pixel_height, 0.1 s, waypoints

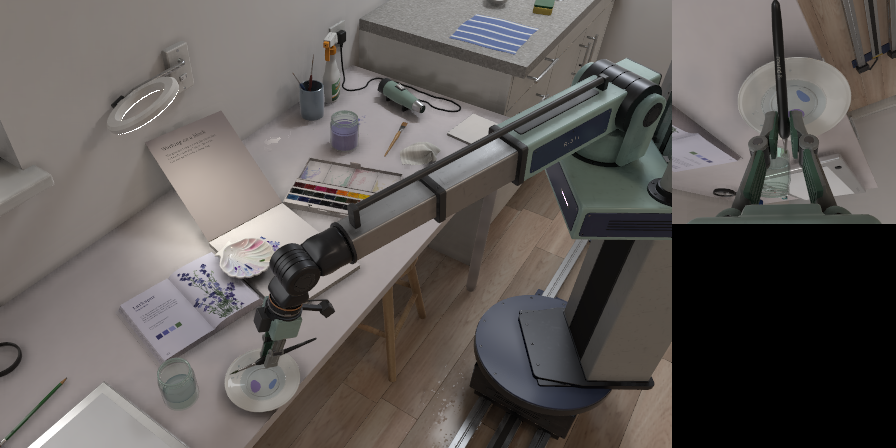R -136 990 706, -26 96 -11, 41 0 -91, 12. Base. Camera 1056, 0 67 74, 100 1 0

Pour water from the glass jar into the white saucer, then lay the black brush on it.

R267364059500497499488 B500500500
